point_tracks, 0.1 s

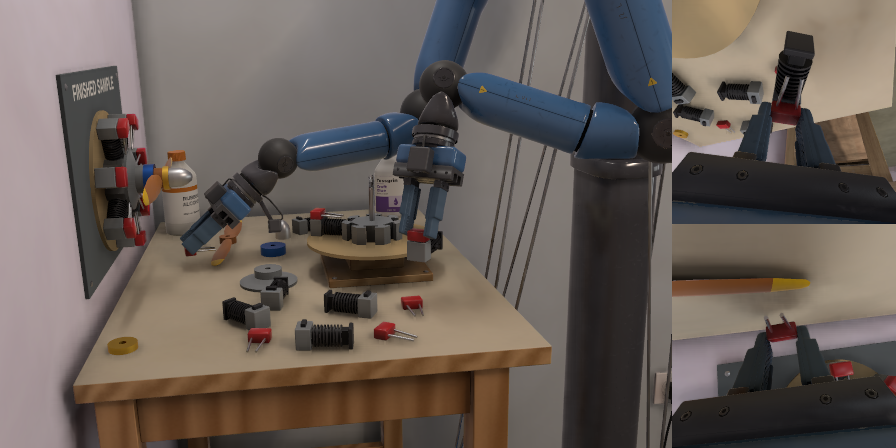R -267 33 1315, -72 69 -4, 28 23 -93, 29. L 123 7 1069, -19 98 -10, 85 11 -52, 29. Base. Camera 396, -4 -97 -25
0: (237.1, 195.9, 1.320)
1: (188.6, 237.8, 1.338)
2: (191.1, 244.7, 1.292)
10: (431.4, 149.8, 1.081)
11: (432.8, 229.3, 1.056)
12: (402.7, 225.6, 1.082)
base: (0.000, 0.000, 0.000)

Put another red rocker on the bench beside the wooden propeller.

0: (246.2, 199.3, 1.312)
1: (199.3, 246.4, 1.295)
2: (203.2, 248.9, 1.277)
10: (405.6, 136.0, 1.110)
11: (393.8, 211.8, 1.095)
12: (383.1, 210.2, 1.108)
